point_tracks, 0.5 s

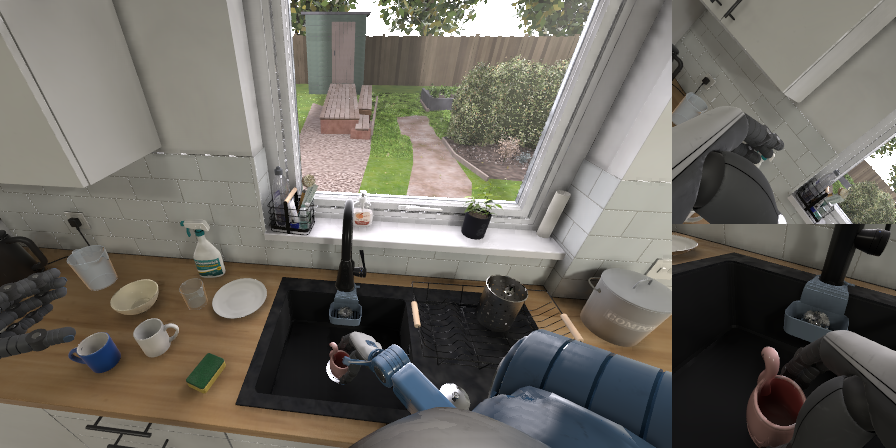R 26 485 988, -42 75 50, 1 -55 83, 73, tips 21 18 177, 34 114 178, 9 110 178, -14 61 80, -31 59 72. L -484 139 493, 72 -30 63, 69 43 -58, 136, tips 21 15 175, 30 -148 177, 6 -149 178, -18 -150 173, -40 -147 146. Camera 1044, 0 -83 -55
0: (358.7, 345.2, 0.928)
1: (342.7, 377.5, 0.950)
2: (342.4, 351.5, 1.027)
3: (0.021, 0.018, 0.177)
4: (0.034, 0.114, 0.178)
5: (0.009, 0.110, 0.178)
6: (-0.014, 0.061, 0.080)
7: (-0.031, 0.059, 0.072)
10: (-56.2, 343.4, 0.418)
11: (59.4, 333.8, 0.448)
12: (48.5, 279.1, 0.539)
13: (0.021, 0.015, 0.175)
14: (0.030, -0.148, 0.177)
15: (0.006, -0.149, 0.178)
16: (-0.018, -0.150, 0.173)
17: (-0.040, -0.147, 0.146)

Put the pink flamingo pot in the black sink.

0: (358.6, 347.8, 0.938)
1: (342.7, 377.6, 0.966)
2: (342.4, 355.7, 1.031)
3: (0.023, 0.034, 0.176)
4: (0.033, 0.105, 0.177)
5: (0.009, 0.102, 0.176)
6: (-0.015, 0.061, 0.080)
10: (-56.1, 343.4, 0.418)
11: (59.5, 333.7, 0.448)
12: (48.6, 279.0, 0.539)
